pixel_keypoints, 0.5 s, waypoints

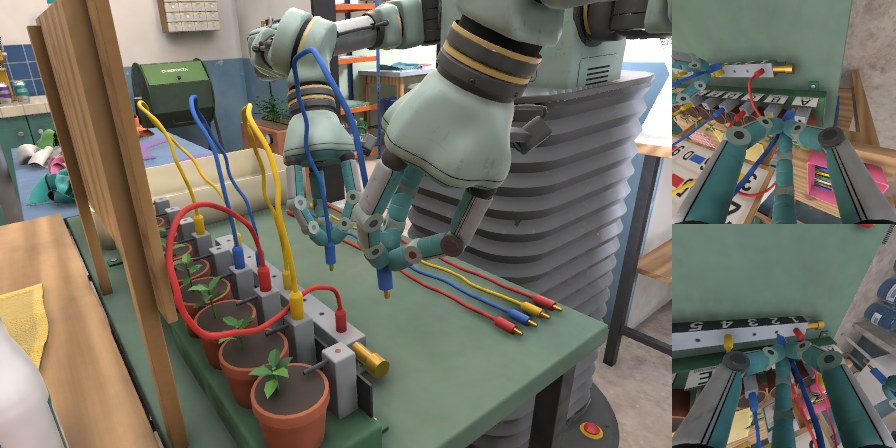R -10 11 572, 13 99 -4, 15 -6 -99, 0, tips 0 -6 145, 8 4 147, -8 4 147. L 45 22 384, -31 77 56, 80 53 -29, 1, tips 0 7 146, 9 -4 147, -8 -4 147. Base. Camera 348, -5 -92 -38

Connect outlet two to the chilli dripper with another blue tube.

R473424480484569475485569482t500504498i492497496m509497496 L570420453519615461503597458t500495498i491503496m508504496 B500500500
